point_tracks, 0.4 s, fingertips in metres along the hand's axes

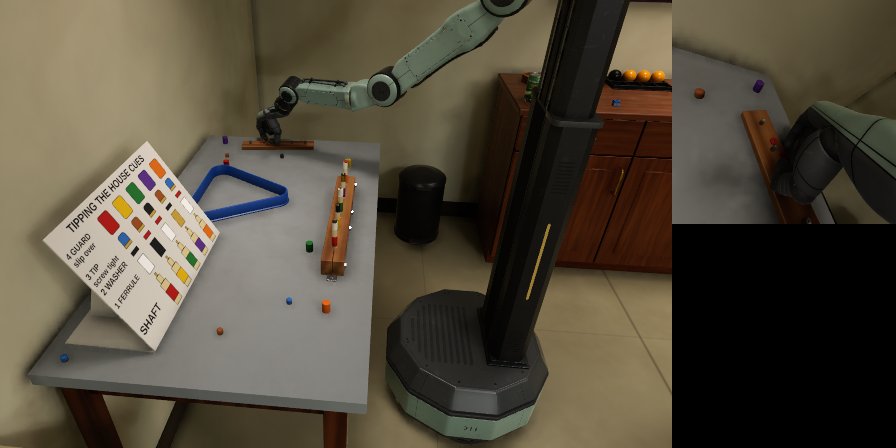R -244 -300 1811, -3 82 58, -65 -46 61, 9, tips 22 36 129, 23 76 131, 8 53 89, -13 49 79. Base. Camera 767, 1 -83 -55
0: (266.9, 110.2, 1.742)
1: (270.7, 142.7, 1.802)
2: (266.2, 139.8, 1.820)
3 thumb: (0.022, 0.036, 0.129)
4 index: (0.023, 0.076, 0.131)
5 middle: (0.008, 0.053, 0.089)
6 ring: (-0.013, 0.049, 0.079)
base: (0.000, 0.000, 0.000)

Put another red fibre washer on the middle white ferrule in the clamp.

0: (267.0, 110.6, 1.742)
1: (270.3, 142.7, 1.805)
2: (267.0, 140.6, 1.818)
3 thumb: (0.023, 0.040, 0.129)
4 index: (0.024, 0.068, 0.131)
5 middle: (0.007, 0.053, 0.089)
6 ring: (-0.013, 0.048, 0.079)
